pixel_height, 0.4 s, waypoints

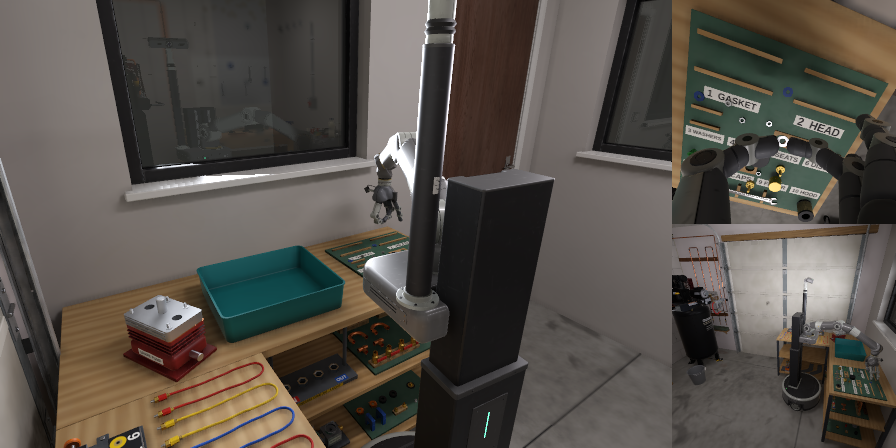R 212 607 1632, 0 100 0, 66 0 75, 8, tips 0 -18 158, 30 101 173, 0 13 160, -30 101 174. Base. Camera 753, 0 35 94, 100 0 0

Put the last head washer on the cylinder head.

R382220152500500500492t500503499i500500500m500495498r500500500 B500500500
